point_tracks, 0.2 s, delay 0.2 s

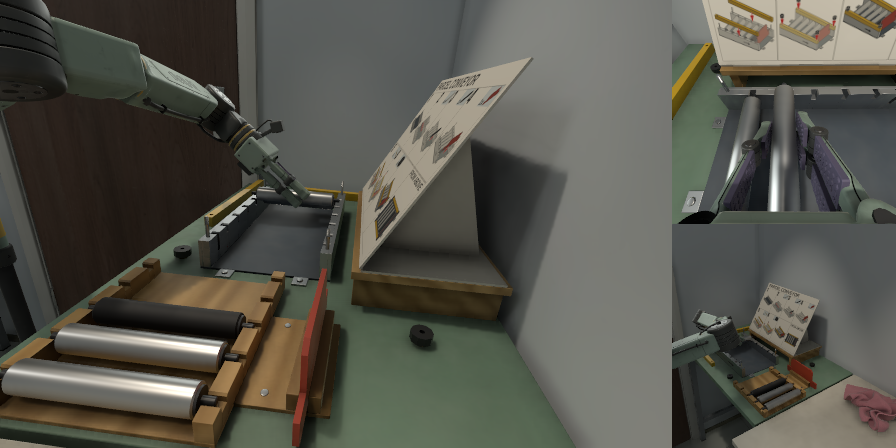R -81 -69 716, 70 68 19, -10 36 -93, 29. Base. Camera 268, 7 -93 -36
0: (256.9, 152.0, 0.693)
1: (300.2, 188.8, 0.739)
2: (295.6, 194.8, 0.693)
base: (0.000, 0.000, 0.000)

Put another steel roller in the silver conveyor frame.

0: (256.9, 155.9, 0.696)
1: (299.1, 193.4, 0.737)
2: (295.7, 198.2, 0.701)
